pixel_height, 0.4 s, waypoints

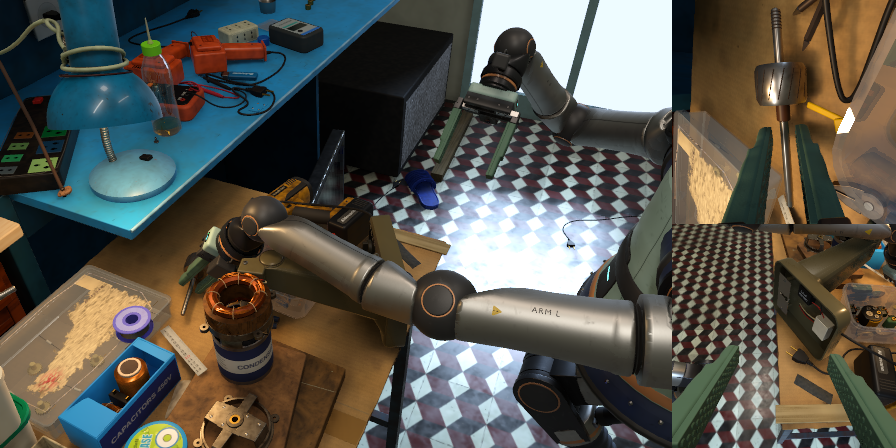R 215 546 830, -41 58 -70, -86 -1 50, 80. L -240 712 716, -60 77 21, 79 62 -1, 20. Camera 741, 0 63 78, 100 0 0

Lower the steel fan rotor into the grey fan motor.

R464162196 L191283027500500500500
